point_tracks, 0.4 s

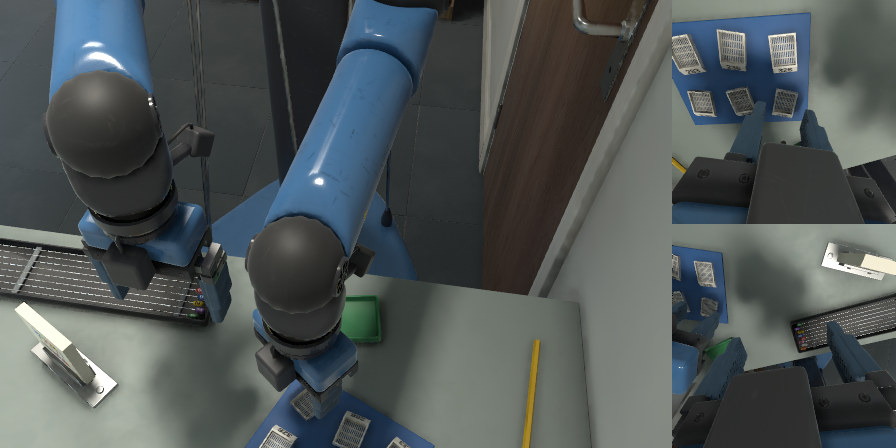R -163 68 621, 0 62 79, -97 -20 16, 94. L -28 170 662, 1 62 78, -68 -57 46, 42. Camera 1457, 0 -62 -78
0: (139.7, 215.4, 0.527)
1: (224.1, 304.6, 0.612)
2: (117.1, 279.7, 0.630)
10: (302.5, 328.8, 0.568)
11: (288.8, 364.9, 0.676)
12: (328.2, 405.5, 0.648)

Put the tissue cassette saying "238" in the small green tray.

0: (139.8, 215.0, 0.527)
1: (224.2, 304.3, 0.612)
2: (117.2, 279.4, 0.630)
10: (303.6, 330.3, 0.572)
11: (289.6, 366.1, 0.681)
12: (328.8, 406.5, 0.652)
